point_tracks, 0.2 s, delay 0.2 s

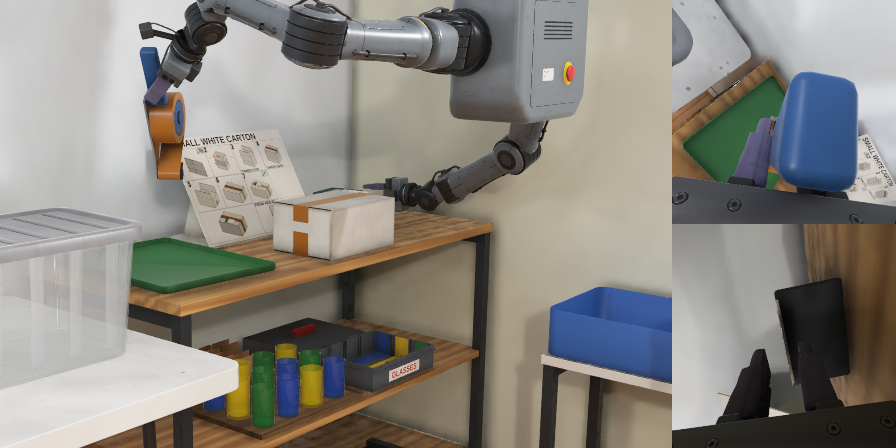R 96 -89 3023, -82 -5 58, 4 99 14, 30. L -368 -269 2106, -58 55 61, 10 -69 72, 26. Base. Camera 551, 1 -98 -19
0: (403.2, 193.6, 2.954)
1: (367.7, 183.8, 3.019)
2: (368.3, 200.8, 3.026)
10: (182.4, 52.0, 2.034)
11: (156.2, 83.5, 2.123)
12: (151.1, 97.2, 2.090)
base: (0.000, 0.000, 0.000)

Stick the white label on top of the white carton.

0: (397.4, 193.5, 2.966)
1: (362.3, 188.7, 3.034)
2: (362.5, 195.5, 3.036)
10: (182.3, 51.5, 2.033)
11: (154.7, 86.6, 2.113)
12: (152.4, 92.7, 2.099)
base: (0.000, 0.000, -0.001)
